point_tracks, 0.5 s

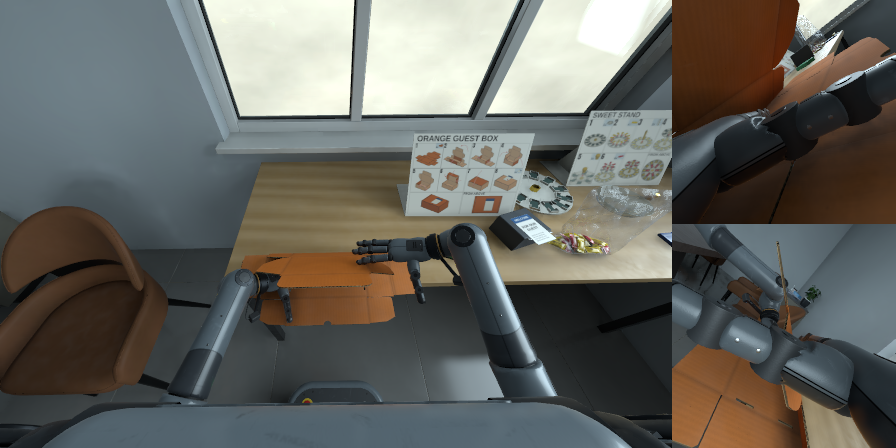R 145 127 641, -30 57 77, -94 -31 -14, 96, tips 124 3 33, 32 136 103, 6 153 101, -22 144 97. L -116 209 749, 36 48 80, -78 63 -2, 96, tips 124 -2 32, 34 -145 94, 6 -155 100, -22 -146 95. Base. Head -1 50. Camera 1440, 0 -64 -77
0: (409.0, 247.2, 0.549)
1: (404.0, 273.1, 0.650)
2: (367.1, 261.8, 0.633)
3: (0.124, 0.003, 0.033)
4: (0.032, 0.136, 0.103)
5: (0.006, 0.153, 0.101)
6: (-0.022, 0.144, 0.097)
10: (280.3, 275.0, 0.653)
11: (286.7, 296.5, 0.748)
12: (313.8, 274.5, 0.751)
13: (0.124, -0.002, 0.032)
14: (0.034, -0.145, 0.094)
15: (0.006, -0.155, 0.100)
16: (-0.022, -0.146, 0.095)
base: (0.000, 0.000, 0.000)
head: (-0.011, 0.875)

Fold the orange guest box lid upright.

0: (408.5, 246.9, 0.552)
1: (403.7, 272.7, 0.652)
2: (367.0, 261.6, 0.636)
3: (0.124, 0.001, 0.032)
4: (0.034, 0.151, 0.086)
10: (281.6, 276.0, 0.661)
11: (285.7, 298.9, 0.751)
12: (313.5, 277.5, 0.760)
13: (0.124, 0.000, 0.032)
14: (0.034, -0.146, 0.093)
15: (0.006, -0.149, 0.105)
16: (-0.021, -0.135, 0.107)
